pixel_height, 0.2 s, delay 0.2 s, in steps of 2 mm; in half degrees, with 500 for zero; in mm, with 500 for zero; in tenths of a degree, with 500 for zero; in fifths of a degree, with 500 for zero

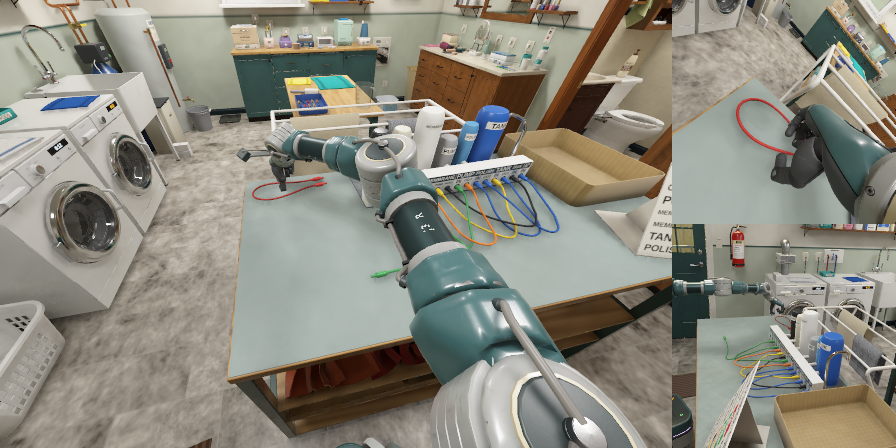R -182 466 682, 0 100 1, -35 -1 94, 17, tips 17 24 107, 17 69 107, 6 43 74, -10 40 67, -21 39 60. Base. Head -36 43. Camera 1381, 0 68 73, 100 0 0

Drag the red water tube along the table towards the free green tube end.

R278192443500492500495t500502500i500498500m501500500r500500499l500500499 B500500500 E500500
